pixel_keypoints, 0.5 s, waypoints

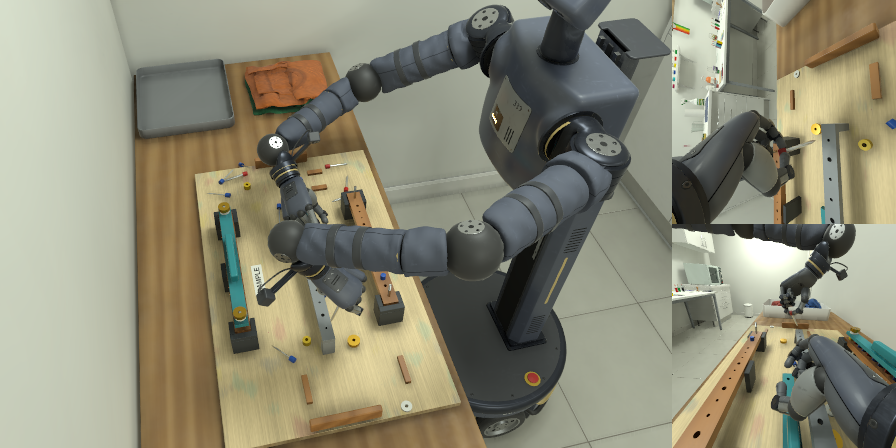R -21 11 1391, 60 71 37, -4 49 -87, 13, tips 17 27 107, 17 67 108, 6 43 74, -10 40 66, -22 39 59. L 16 150 1217, 11 26 96, -80 -54 24, 0, tips 18 -35 106, 19 -55 108, 7 -45 63, -10 -43 56, -22 -42 51. Base. Camera 1143, 1 -67 -75

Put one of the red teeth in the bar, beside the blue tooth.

R457448500490500502489512498t500500500i499500500m500500500r500500500l500500500 L535581534540555530552561531t502490496i503512493m500500500r500500500l500501501 B500500500
